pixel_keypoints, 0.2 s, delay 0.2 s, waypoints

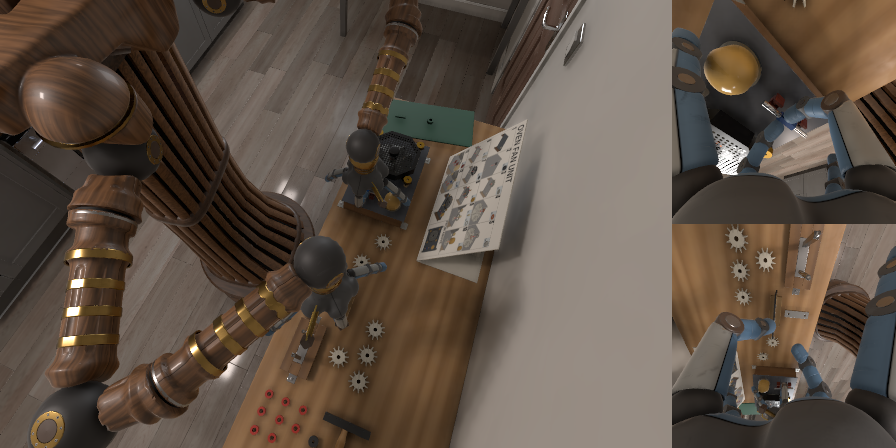R -20 174 801, 2 40 91, -49 -79 36, 40, tips 0 -30 179, 144 0 159, 0 30 179, -146 0 157. L 97 -105 1111, 11 29 95, -35 91 -24, 8, tips 0 14 162, 132 0 169, 0 -14 162, -131 0 168. Base. Camera 1938, -2 -41 -91

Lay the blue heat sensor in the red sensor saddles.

R488592500496626501485596499t500500500i502500499m500499499r500500500 L527428509528455509530448507t500499499i500500500m500502499r500500500
